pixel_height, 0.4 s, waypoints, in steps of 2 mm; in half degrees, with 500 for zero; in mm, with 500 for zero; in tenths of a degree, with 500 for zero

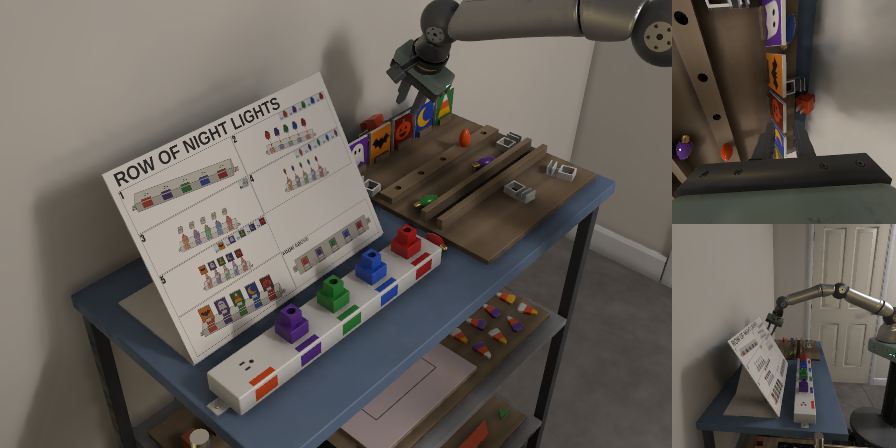R 138 725 1339, -18 90 39, -71 -40 58, 25. Base. Camera 1703, 0 61 80, 100 0 0

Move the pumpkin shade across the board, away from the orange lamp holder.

R402116471501501501500
